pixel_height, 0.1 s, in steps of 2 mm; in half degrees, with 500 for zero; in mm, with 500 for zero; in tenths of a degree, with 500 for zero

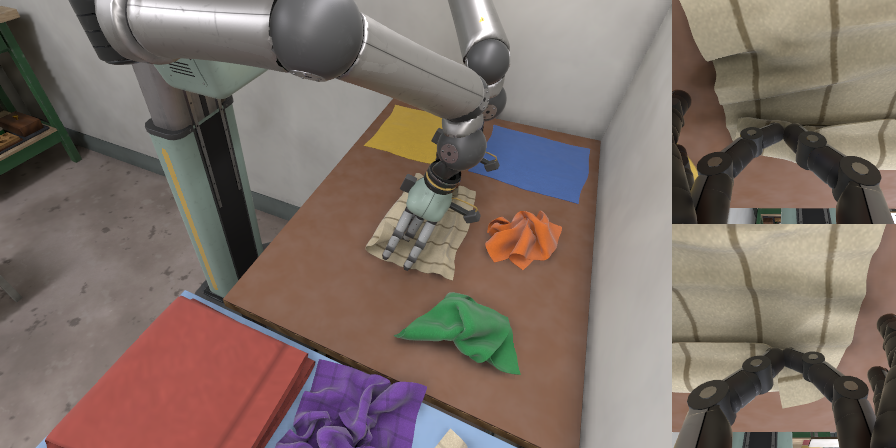R 140 591 579, -25 96 12, -38 1 -93, 0, tips 0 -7 144, 23 78 145, 0 4 146, -23 77 145. L 221 591 736, -24 96 13, -52 -2 -85, 0, tips 0 8 145, 23 -78 145, 0 -7 147, -23 -87 141. Base. Camera 1429, -1 70 71, 100 2 0

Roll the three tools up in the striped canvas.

R407231419500500500501t500494499i500516491m500505499r500516491 L433183419500500500501t500505498i500484491m500498498r500493494 B500500500
